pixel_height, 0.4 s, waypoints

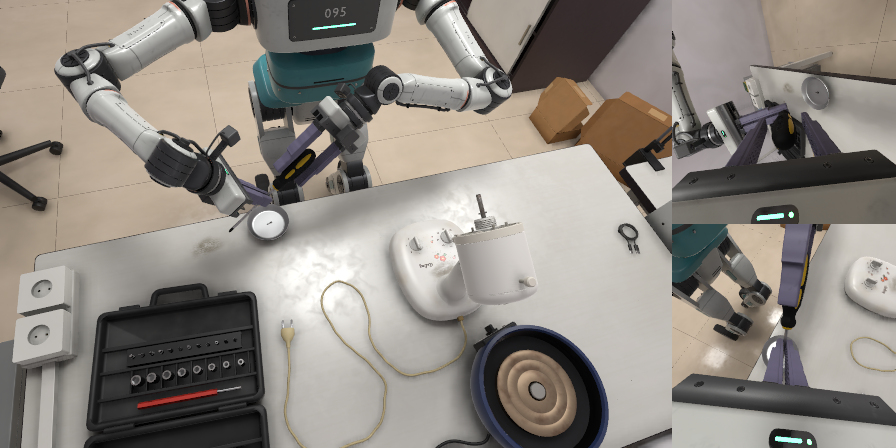R -106 718 449, 44 84 30, 57 0 -82, 5. L -47 674 489, -70 54 -47, 55 83 13, 64. Camera 845, 6 88 48, 100 -7 0

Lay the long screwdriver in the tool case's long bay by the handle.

R259200126500500500495 L300162187500499500500
